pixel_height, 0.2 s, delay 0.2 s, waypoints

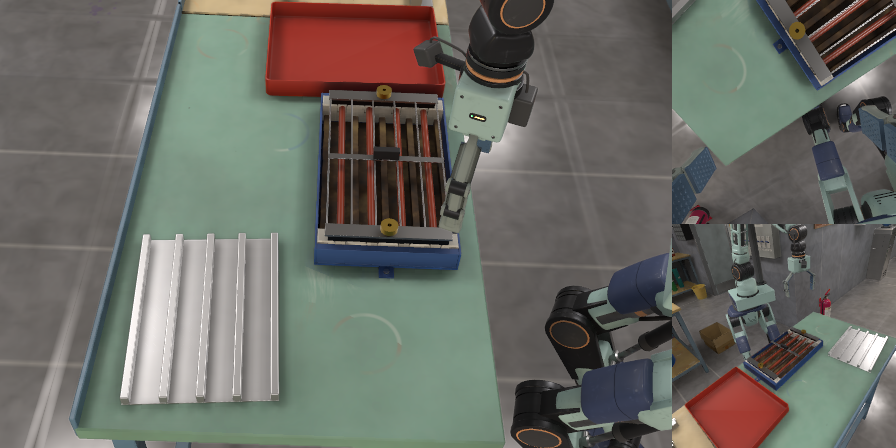R 192 706 689, 0 100 0, 36 0 93, 138. Base. Camera 941, 3 75 66, 100 -4 0

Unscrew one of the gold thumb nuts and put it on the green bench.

R465186234 B559434564
